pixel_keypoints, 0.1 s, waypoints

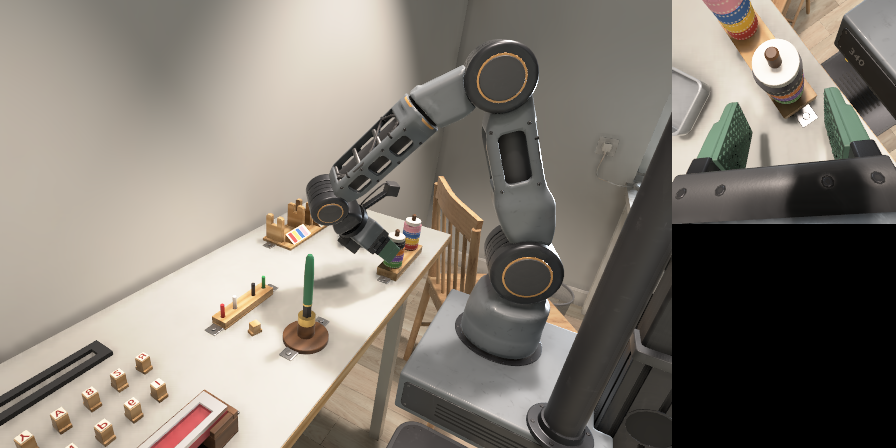R 92 45 869, 58 47 67, 53 40 -75, 66. Base. Camera 494, 7 -90 -44

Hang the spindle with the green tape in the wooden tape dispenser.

R524502530541528526566555528 B500500500
